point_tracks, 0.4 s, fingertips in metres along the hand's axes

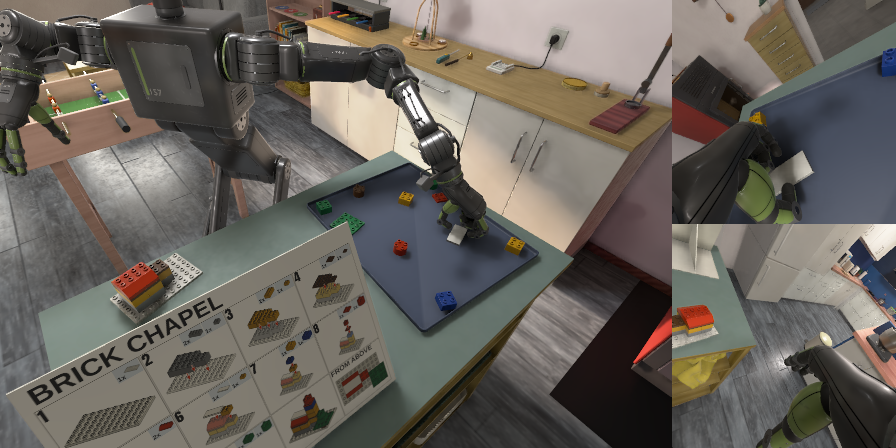R -597 -143 728, -1 73 69, -22 67 -71, 96, tips 15 -12 123, 21 106 124, 4 106 125, -13 107 122, -28 104 102. L 300 23 876, -1 73 68, -85 -37 39, 23, tips 17 -20 106, 16 -74 107, 6 -44 74, -10 -41 66, -21 -39 60. Base. Camera 626, 1 -73 -69
0: (4.7, 95.4, 0.645)
1: (63.3, 138.5, 0.769)
2: (17.3, 168.8, 0.687)
3 thumb: (0.015, -0.012, 0.123)
4 index: (0.021, 0.106, 0.124)
5 middle: (0.004, 0.106, 0.125)
6 ring: (-0.013, 0.107, 0.122)
7 little: (-0.028, 0.104, 0.102)
10: (470.7, 193.5, 0.794)
11: (449.0, 228.9, 0.884)
12: (466.3, 235.6, 0.867)
13 thumb: (0.017, -0.020, 0.106)
14 index: (0.016, -0.074, 0.107)
15 middle: (0.006, -0.044, 0.074)
16 ring: (-0.010, -0.041, 0.066)
17 little: (-0.021, -0.039, 0.060)
base: (0.000, 0.000, 0.000)

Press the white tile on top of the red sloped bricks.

10: (469.3, 196.4, 0.801)
11: (448.8, 231.7, 0.890)
12: (464.0, 237.6, 0.875)
13 thumb: (0.018, -0.026, 0.106)
14 index: (0.017, -0.068, 0.107)
